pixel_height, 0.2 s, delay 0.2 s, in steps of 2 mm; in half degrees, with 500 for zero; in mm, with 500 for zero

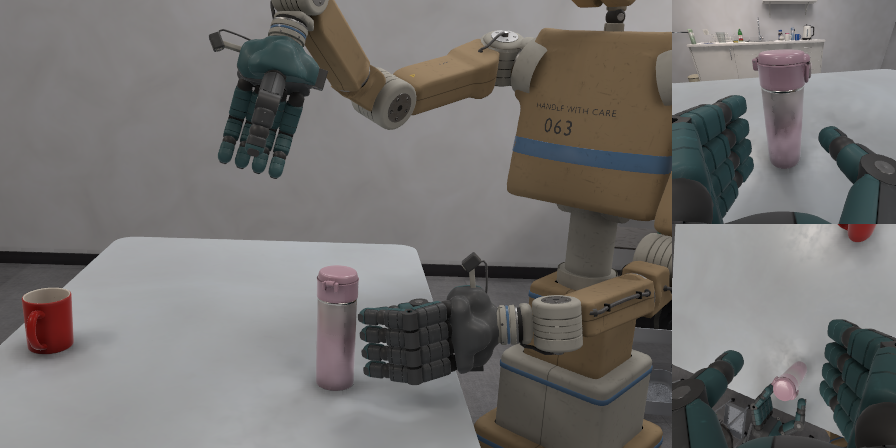R -121 181 1098, -24 90 -37, -15 34 93, 99, tips 0 -64 180, 43 61 184, 14 61 184, -14 61 184, -43 61 184. L 85 452 1041, -98 14 17, 18 1 98, 84, tips 0 57 180, 43 -53 183, 14 -53 183, -14 -53 183, -43 -53 183. Camera 1353, 1 26 96, 100 -3 0

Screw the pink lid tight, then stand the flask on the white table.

R253148586500500500501t500499500i500500500m500500500r500500500l500500500 L399317461500501501501t500501500i500500500m500500500r500499500l500500500
